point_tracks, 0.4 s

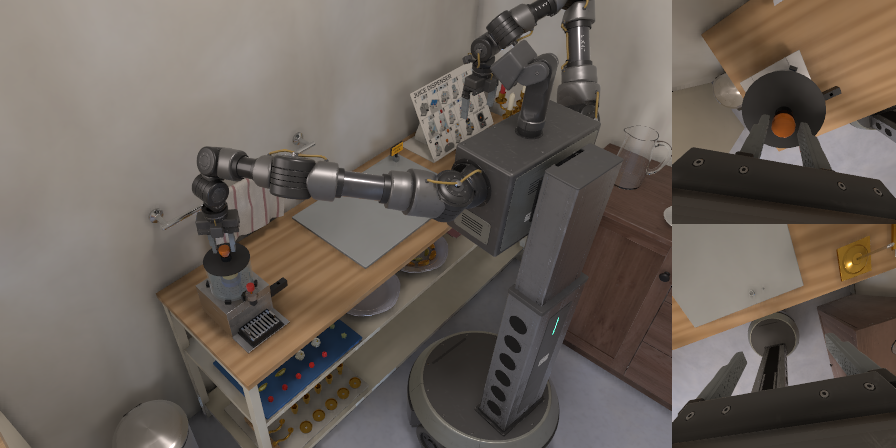R 455 -371 1778, 4 75 66, 79 -43 44, 110. L -318 67 1572, 3 75 66, 100 -8 3, 40. Base. Camera 2094, -4 -75 -66
0: (481.7, 72.9, 1.698)
1: (462.5, 114.4, 1.750)
2: (490.1, 100.8, 1.806)
10: (215.5, 214.4, 1.492)
11: (233.6, 245.6, 1.573)
12: (212.3, 247.2, 1.571)
base: (0.000, 0.000, 0.000)

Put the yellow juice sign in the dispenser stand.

0: (481.9, 72.8, 1.698)
1: (462.7, 114.4, 1.750)
2: (490.2, 100.8, 1.806)
10: (235.0, 199.7, 1.490)
11: (249.4, 231.8, 1.570)
12: (233.7, 233.4, 1.568)
